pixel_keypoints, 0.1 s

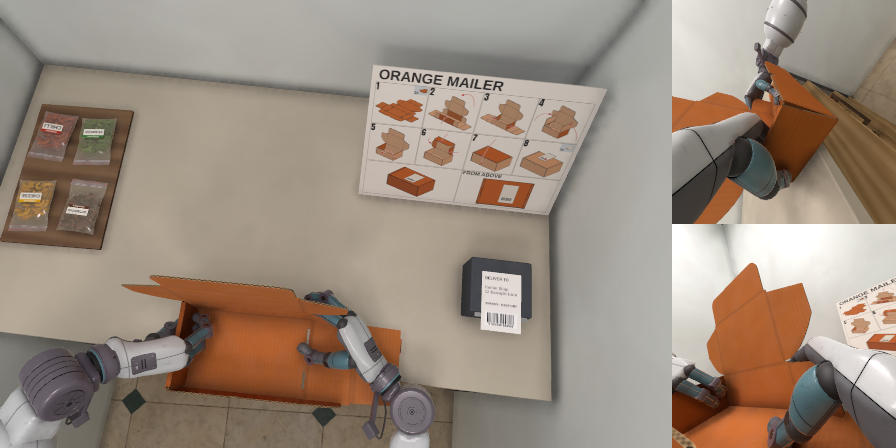R -62 206 961, -87 -12 48, 0 -97 -23, 66, tips 23 16 150, 30 102 155, 6 103 154. L -302 200 957, 6 -32 94, -100 -5 4, 12, tips 21 -53 151, 30 -85 153, 6 -86 153. Base. Camera 1895, 0 -31 -95

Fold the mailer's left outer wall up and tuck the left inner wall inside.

R520677510467688513467620507t487486498i501501500m500500500 L320695466329655477363658475t500530501i500486501m500487501 B500500500
